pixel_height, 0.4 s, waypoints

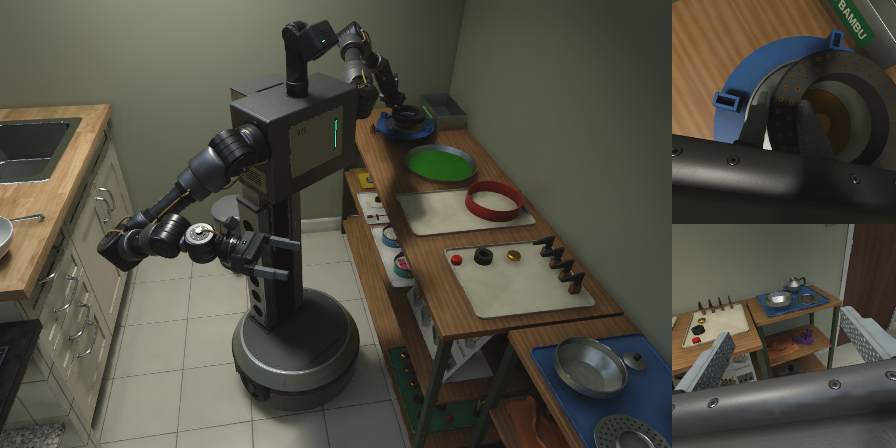R -89 733 800, 98 7 -17, -16 -14 -98, 110. L 311 939 2101, 34 77 54, 84 1 -54, 28. Base. Camera 1061, 2 62 79, 100 -2 0

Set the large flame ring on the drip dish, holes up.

R288259328500500500500 L394107116499498498472 B500500500
